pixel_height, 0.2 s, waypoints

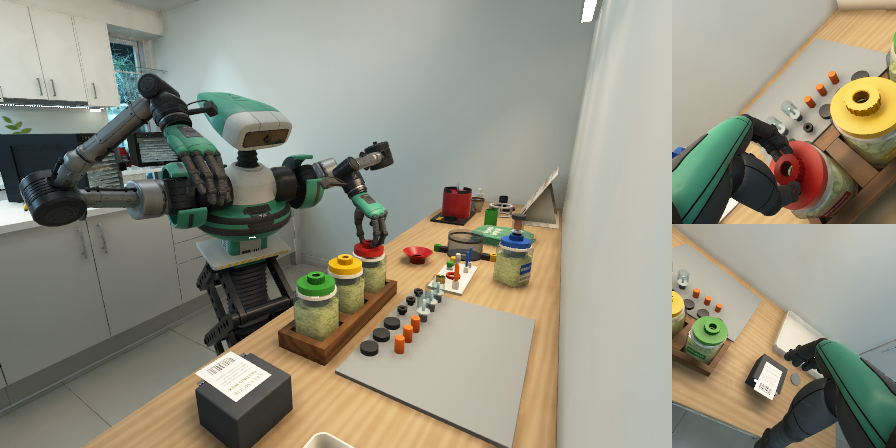R -259 124 674, -1 100 -1, 80 0 -60, 96, tips 15 -12 123, 21 106 124, 4 106 125, -13 107 122, -28 104 102. L 90 313 927, 0 100 0, -70 0 71, 30, tips 15 -24 124, 23 -69 125, 6 -69 125, -10 -43 56, -22 -42 51. Base. Camera 491, 0 27 96, 100 1 0

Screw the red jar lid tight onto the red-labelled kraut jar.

R206193366500500500500 L368242173500553500485t502475492i499512497m500512496r500500500l500500500 B500500500
